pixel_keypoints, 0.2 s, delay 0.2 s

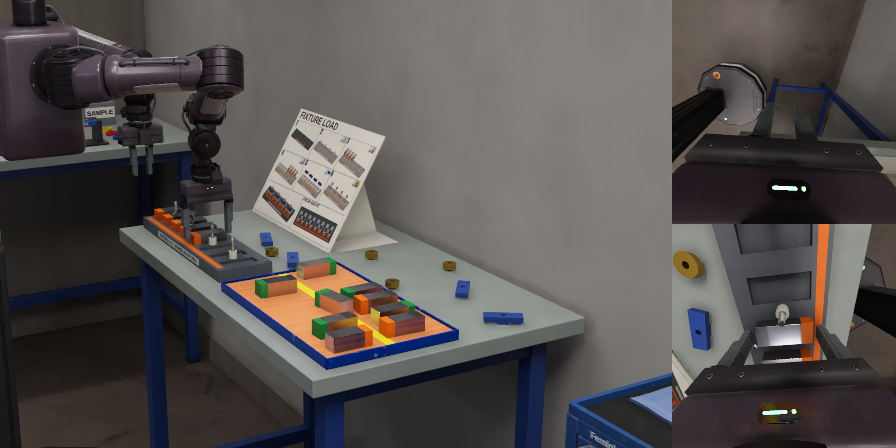R -298 15 2468, 0 96 28, -88 14 -46, 91. L -516 -143 2830, 0 96 28, 87 -14 47, 29. Base. Camera 744, 0 -96 -28

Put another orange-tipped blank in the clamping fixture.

R369401494393472494347482494 L304352500 B500500500
